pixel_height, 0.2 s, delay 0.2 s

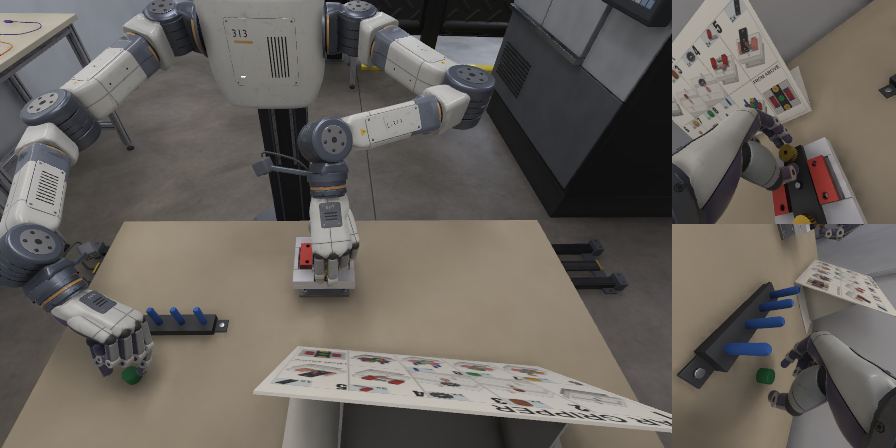R -333 565 197, 1 82 -57, 100 0 2, 24, tips 15 20 125, 15 73 126, 6 44 74, -10 40 66, -21 39 60. L -16 511 357, -1 100 0, -15 -1 99, 30, tips 15 -24 124, 24 -69 126, 6 -69 125, -10 -40 66, -22 -40 59. Camera 607, 1 74 67, 100 -1 0

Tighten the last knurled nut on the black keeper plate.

R123366041500500500501t500501500i500500500m500500500r500499500l500500500 L322266095501396498489t500495500i500507500m500505500r500500500l500500500
